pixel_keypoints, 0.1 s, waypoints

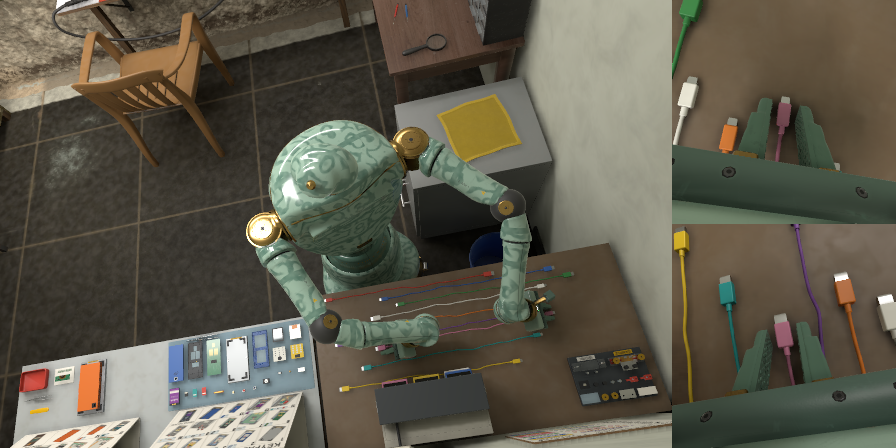R 152 389 1526, -49 42 76, -16 -90 40, 26. L 649 271 1473, 77 16 61, 12 91 -40, 24. Base. Camera 1577, -18 -37 -91

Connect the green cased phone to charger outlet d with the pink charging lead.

R569668501548690503545673500 L689627501712643500706618503 B500500500
